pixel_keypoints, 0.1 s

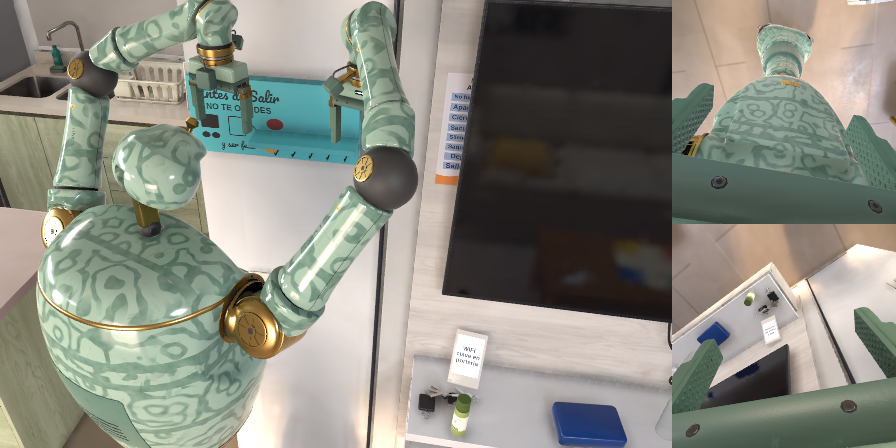R 52 -150 1081, -1 83 56, -85 -30 43, 110. L -225 -208 1161, -1 83 56, 85 30 -43, 110. Camera 1404, 1 -83 -56

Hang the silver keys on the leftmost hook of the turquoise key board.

R529289502 L381258502
